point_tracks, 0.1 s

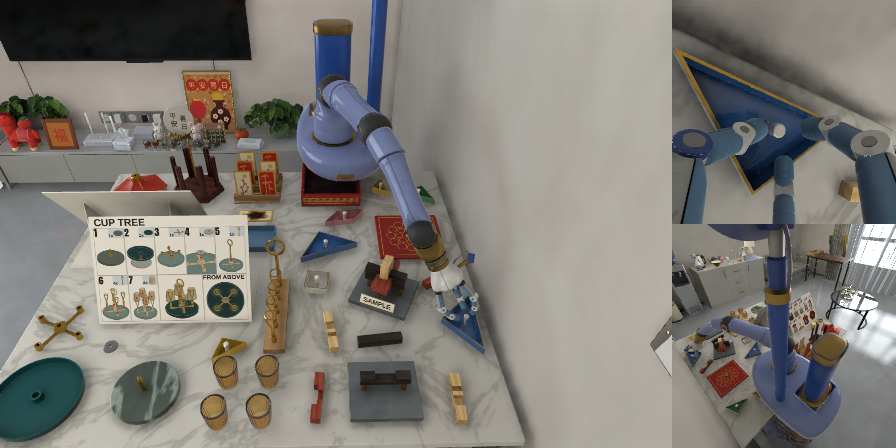R 347 235 1231, 50 83 24, -18 37 -91, 33, tips 0 -25 146, 22 12 147, -21 12 147. Base. Camera 1027, 0 -77 -64
0: (443.2, 273.8, 1.203)
1: (462.0, 304.2, 1.256)
2: (463.6, 314.8, 1.207)
3: (0.000, -0.025, 0.146)
4: (0.022, 0.012, 0.147)
5: (-0.021, 0.012, 0.147)
base: (0.000, 0.000, 0.000)

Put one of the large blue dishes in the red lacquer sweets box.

0: (443.2, 274.2, 1.204)
1: (462.0, 304.6, 1.257)
2: (463.6, 315.2, 1.207)
